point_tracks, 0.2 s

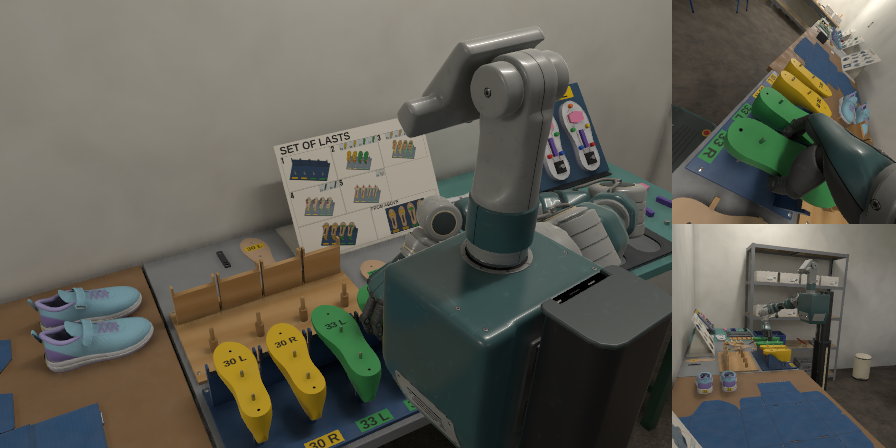R 107 190 1142, 5 85 52, -89 28 -37, 54, tips 14 10 124, 23 78 125, 6 81 125, -10 43 56, -22 41 51. Base. Camera 880, -3 -84 -53
0: (392.2, 272.7, 1.079)
1: (408.9, 317.9, 1.156)
2: (375.0, 331.2, 1.129)
3: (0.014, 0.010, 0.124)
4: (0.023, 0.078, 0.125)
5: (0.006, 0.081, 0.125)
6: (-0.010, 0.043, 0.056)
7: (-0.022, 0.041, 0.051)
base: (0.000, 0.000, 0.000)

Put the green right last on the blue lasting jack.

0: (392.2, 274.4, 1.082)
1: (405.6, 320.6, 1.156)
2: (378.4, 331.3, 1.134)
3: (0.017, 0.051, 0.113)
4: (0.021, 0.056, 0.121)
5: (0.005, 0.060, 0.119)
6: (-0.010, 0.044, 0.056)
7: (-0.021, 0.042, 0.051)
